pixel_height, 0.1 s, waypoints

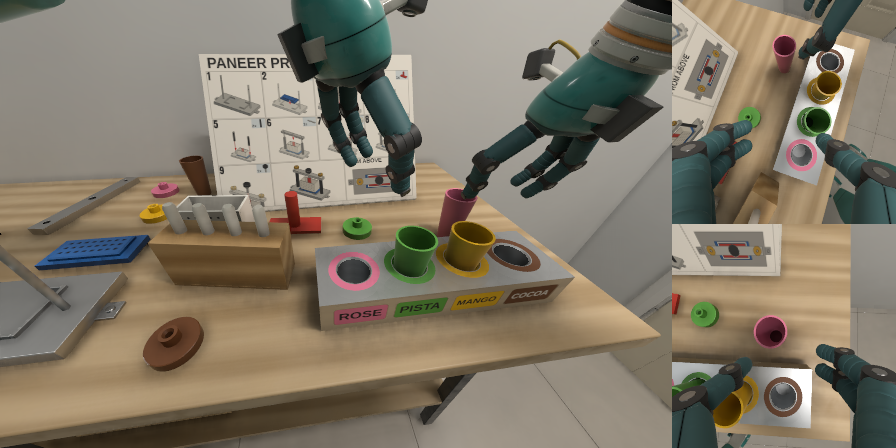R 222 136 275, -8 94 34, 97 1 23, 69, tips 0 -44 145, 12 43 147, -12 42 146. L 43 90 236, 35 92 18, 40 2 -92, 69, tips 0 44 145, 12 -42 146, -12 -43 146. Base. Head 21 36. Camera 255, 0 59 81, 100 0 0

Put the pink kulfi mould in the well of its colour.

R469182109501497500499t500500500i500499500m500500500 L308161157500497499499t500500500i500500500m500501500 B500500500 E496498
